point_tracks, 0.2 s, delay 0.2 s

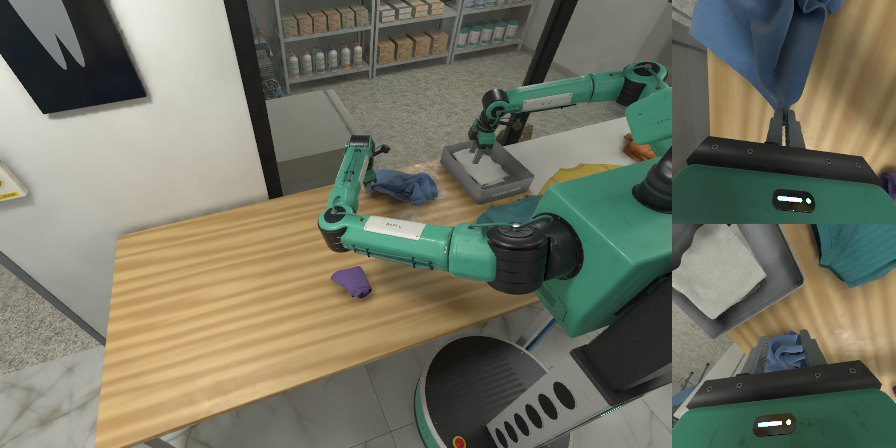R 496 -247 1257, 0 60 80, -4 80 -60, 48. L 118 -136 1315, 17 57 80, 31 74 -59, 6. Base. Camera 990, -2 -67 -74
0: (484.8, 126.4, 1.162)
1: (471.7, 147.7, 1.278)
2: (475.4, 160.5, 1.237)
10: (362.9, 164.3, 1.219)
11: (367.7, 189.1, 1.308)
12: (365.2, 184.4, 1.323)
base: (0.000, 0.000, 0.000)

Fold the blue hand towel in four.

10: (354.3, 165.5, 1.203)
11: (361.4, 190.8, 1.289)
12: (358.8, 186.0, 1.306)
base: (0.000, 0.000, 0.001)
